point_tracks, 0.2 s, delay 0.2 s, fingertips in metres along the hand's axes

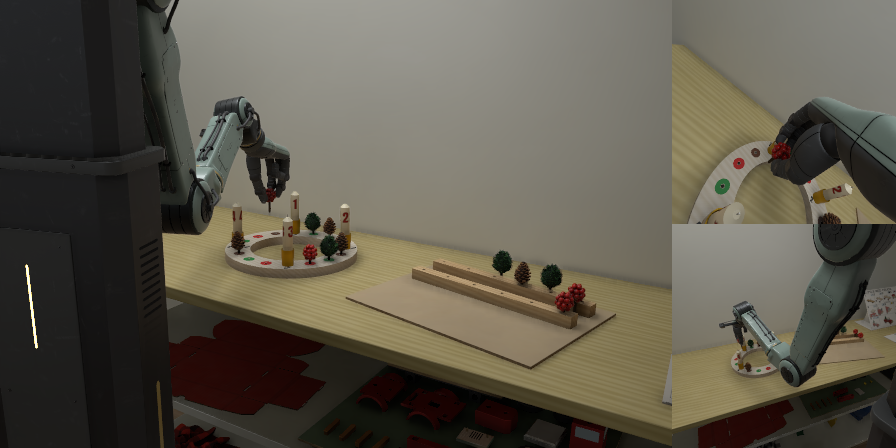R -167 -77 1653, 7 92 39, 48 -37 79, 26, tips 19 34 149, 31 79 150, 8 79 150, -14 51 67. Base. Camera 506, 1 -96 -26
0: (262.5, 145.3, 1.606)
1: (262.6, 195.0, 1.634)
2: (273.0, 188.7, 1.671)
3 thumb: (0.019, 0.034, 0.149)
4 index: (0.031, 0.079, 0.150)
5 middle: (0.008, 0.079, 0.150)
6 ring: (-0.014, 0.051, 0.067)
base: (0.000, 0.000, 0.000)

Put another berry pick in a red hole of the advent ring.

0: (250.9, 158.9, 1.639)
1: (252.7, 206.3, 1.674)
2: (259.8, 201.9, 1.699)
3 thumb: (0.020, 0.043, 0.146)
4 index: (0.030, 0.075, 0.149)
5 middle: (0.008, 0.075, 0.148)
6 ring: (-0.013, 0.051, 0.067)
